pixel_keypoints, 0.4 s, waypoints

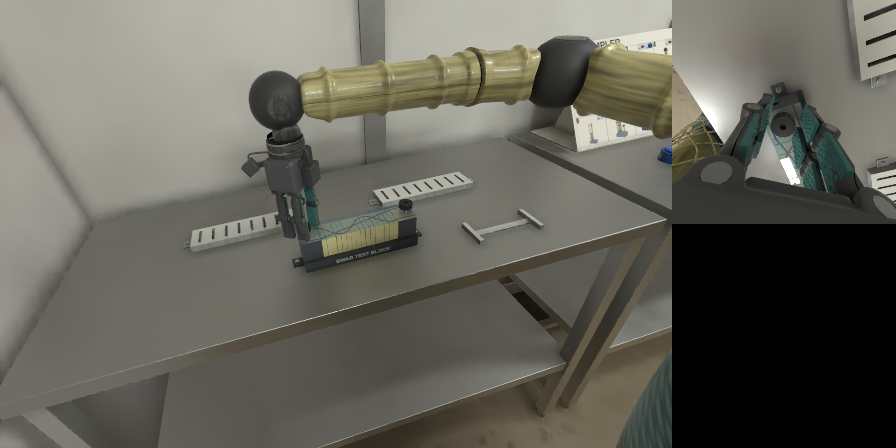R -67 -1 650, 10 82 56, 35 -56 75, 34. Base. Camera 457, -10 -82 -57

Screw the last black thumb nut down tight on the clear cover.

R454414499461510497467487502
